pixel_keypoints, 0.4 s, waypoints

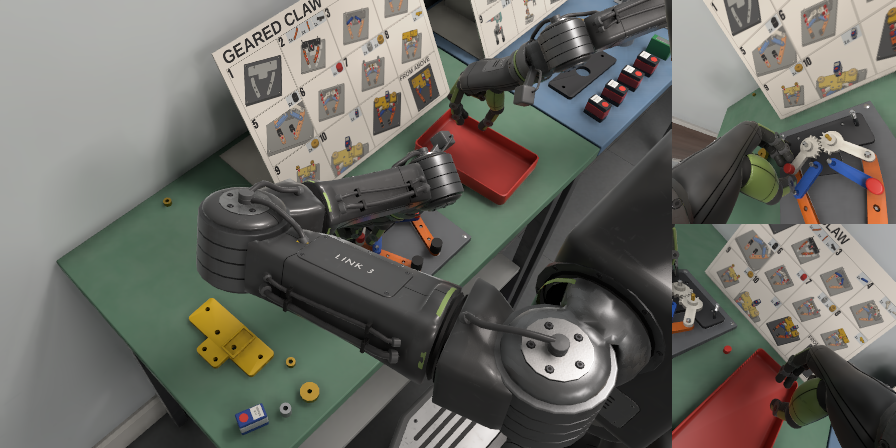R 237 -181 1146, 0 57 82, -86 -41 29, 22, tips 15 28 124, 23 66 126, 6 65 125, -10 40 66, -21 39 60. L 38 16 1047, 0 60 80, 90 34 -26, 17, tips 14 -29 124, 24 -61 125, 6 -61 125, -10 -43 56, -22 -41 52. Base. Camera 915, 0 -57 -82

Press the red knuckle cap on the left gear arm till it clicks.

R647264500647351499623336500t500499500i501500500m500500500r500500500l500500500 L525436495536517495511503496t501500500i500496500m500497501r500500507l501501506 B500500500
